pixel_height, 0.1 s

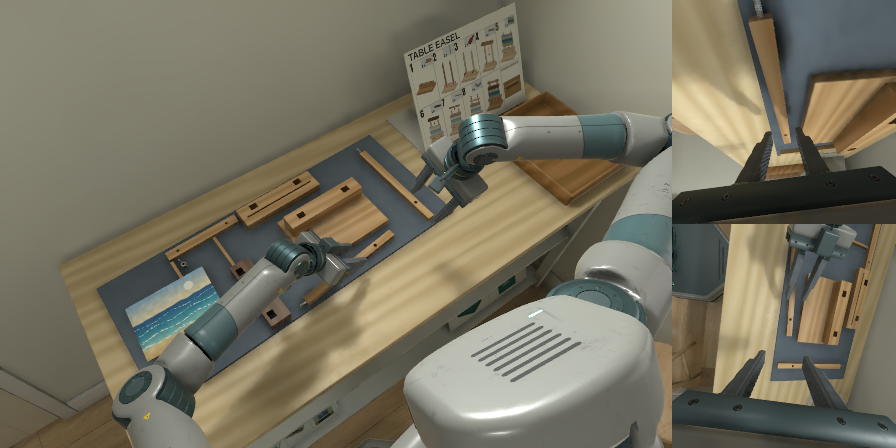R 195 835 632, -18 96 22, -58 -28 77, 68. L 36 997 595, 53 71 47, -67 0 74, 42. Base. Camera 1061, -1 82 57, 100 1 0

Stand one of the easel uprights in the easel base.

R427201226 L352258046500500500500
